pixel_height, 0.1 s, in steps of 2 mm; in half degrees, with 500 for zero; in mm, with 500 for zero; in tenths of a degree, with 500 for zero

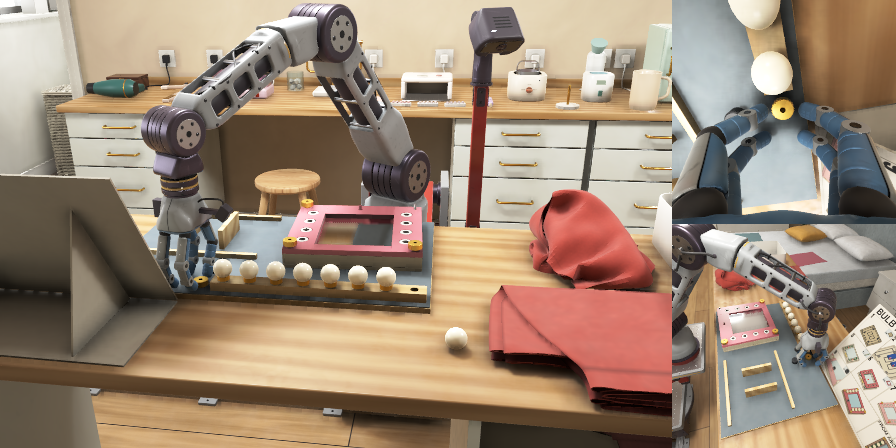R -259 484 990, 0 100 -1, -32 -1 -95, 32, tips 18 -24 146, 18 24 146, -18 24 146, -18 -24 146. Base. Camera 1314, -1 37 93, 100 2 0

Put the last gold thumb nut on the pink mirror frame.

R190274415500500500497t500503500i500498500m500497500r500503500 B500500500
